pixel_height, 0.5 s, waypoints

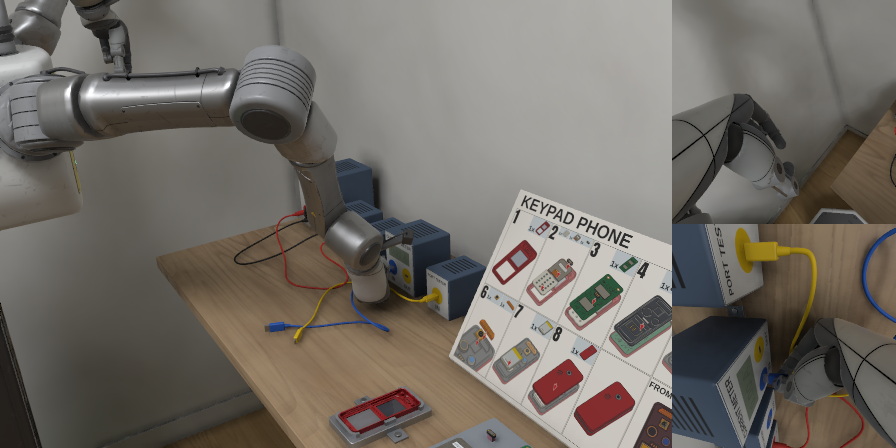R 43 627 1270, 16 19 97, 0 98 -19, 0, tips 18 47 133, 17 64 137, 7 49 68, -11 47 60. L -456 238 1480, 8 100 -3, 12 -4 -99, 10, tips 17 -32 122, 18 -69 123, 7 -47 80, -11 -43 71. Base. Camera 670, -3 38 92, 100 8 0

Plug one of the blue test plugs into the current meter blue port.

R385267044498500499500t506540475i512448467m500500499r500500500 L126074432500500500499t500501500i500500500m500500500r500500500 B500500500
